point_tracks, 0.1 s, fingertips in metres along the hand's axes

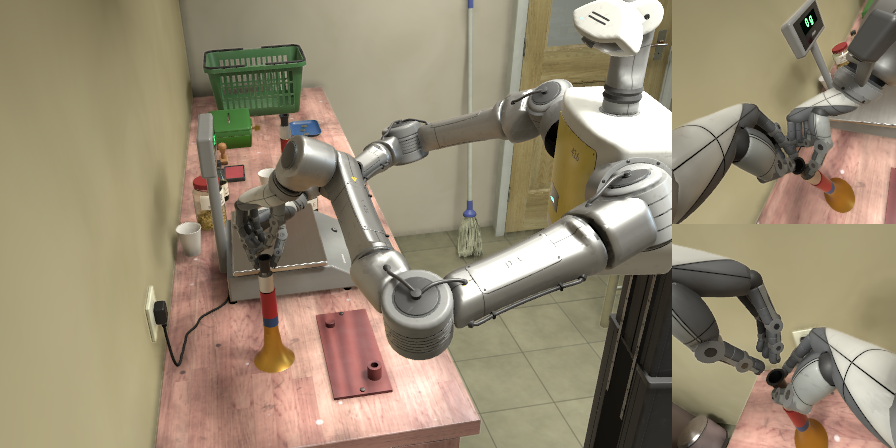R -146 76 1297, 8 91 -40, -100 7 -3, 7, tips 16 33 134, 18 64 135, 7 48 68, -11 46 60. L -143 30 1263, -3 86 51, 88 27 -40, 5, tips 17 -40 134, 25 -61 135, 6 -61 135, -11 -62 132. Base. Camera 941, -4 -87 -49
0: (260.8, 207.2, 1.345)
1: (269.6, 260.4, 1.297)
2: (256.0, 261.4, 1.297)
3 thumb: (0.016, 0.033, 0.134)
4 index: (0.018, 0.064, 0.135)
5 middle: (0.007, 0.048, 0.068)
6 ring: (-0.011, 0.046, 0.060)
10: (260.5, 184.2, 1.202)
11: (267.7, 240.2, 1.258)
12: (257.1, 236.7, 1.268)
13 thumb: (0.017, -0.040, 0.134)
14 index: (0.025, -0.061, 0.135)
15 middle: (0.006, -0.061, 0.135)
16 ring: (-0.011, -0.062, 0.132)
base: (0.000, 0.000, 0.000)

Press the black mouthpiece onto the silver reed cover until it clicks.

0: (261.0, 207.5, 1.346)
1: (267.9, 260.9, 1.298)
2: (258.0, 261.6, 1.298)
3 thumb: (0.016, 0.043, 0.131)
4 index: (0.019, 0.054, 0.132)
10: (260.4, 184.3, 1.202)
11: (267.7, 240.4, 1.258)
12: (257.0, 236.8, 1.268)
13 thumb: (0.016, -0.040, 0.134)
